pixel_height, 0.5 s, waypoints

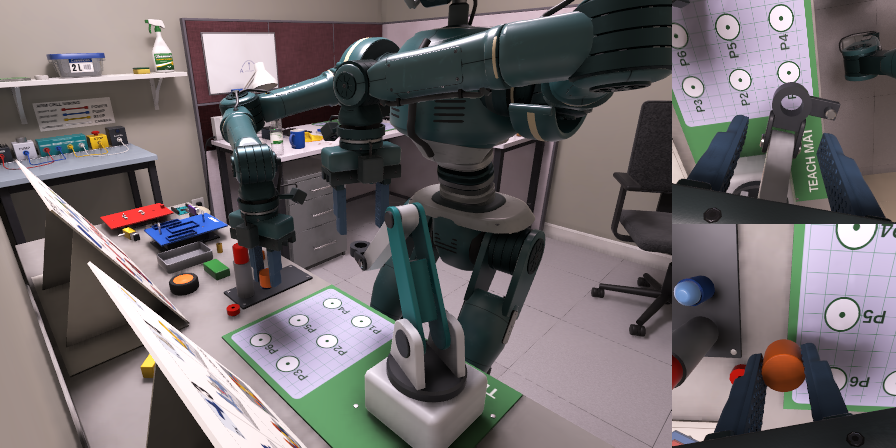R -136 373 661, 1 100 0, 84 -1 -54, 28. L 33 251 608, 0 100 0, 94 0 33, 56. Base. Camera 452, -1 38 92, 100 3 0

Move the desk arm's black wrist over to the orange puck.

R254302077499500501489 L360222201 B500500500
